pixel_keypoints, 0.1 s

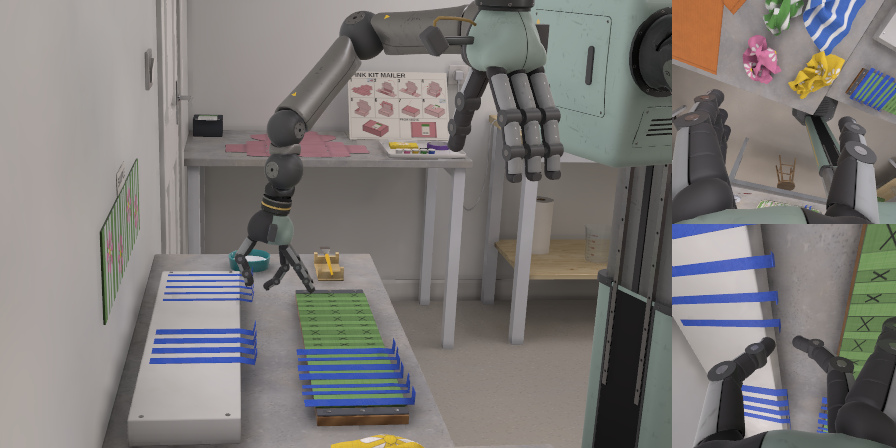R -155 113 1888, -23 94 24, 97 19 16, 19, tips 0 -19 145, 23 103 129, 0 18 147, -23 103 129. L 166 -78 990, -3 96 27, -40 -26 88, 126, tips 0 76 145, 23 -74 147, 0 -74 147, -23 -74 147. Base. Camera 720, 3 -96 -27

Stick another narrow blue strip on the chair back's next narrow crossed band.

R430508508409588507426593507t500500500i500500500m500500500r500500500 L664219500 B500500500
